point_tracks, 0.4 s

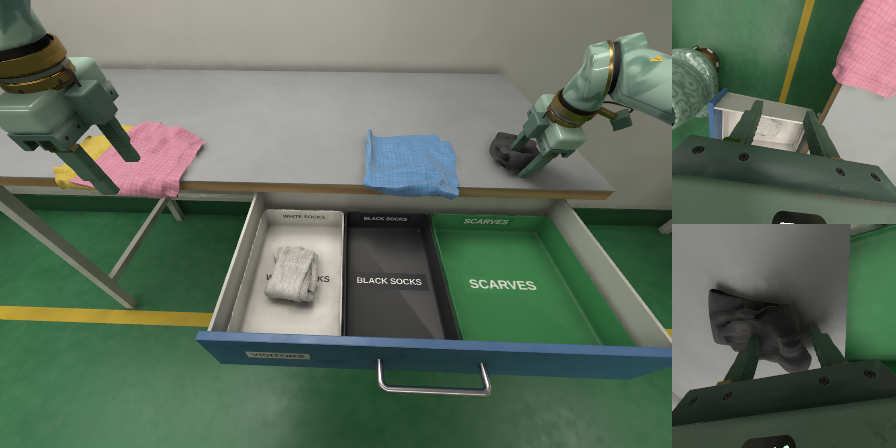R 403 -141 595, -2 43 90, -3 90 -43, 64. L -300 -76 377, 1 60 80, 1 -80 60, 55. Base. Head 0 48. Camera 516, 0 -67 -74
0: (563.6, 114.6, 0.486)
1: (516.1, 142.8, 0.612)
2: (526.0, 173.9, 0.577)
10: (41.4, 78.7, 0.281)
11: (129.0, 150.4, 0.399)
12: (102.6, 187.5, 0.355)
base: (0.000, 0.000, 0.000)
head: (0.000, 0.839)

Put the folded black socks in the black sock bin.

0: (562.2, 115.7, 0.489)
1: (515.5, 144.6, 0.614)
2: (524.8, 173.7, 0.581)
10: (42.3, 78.7, 0.282)
11: (129.5, 150.3, 0.400)
12: (103.2, 187.3, 0.355)
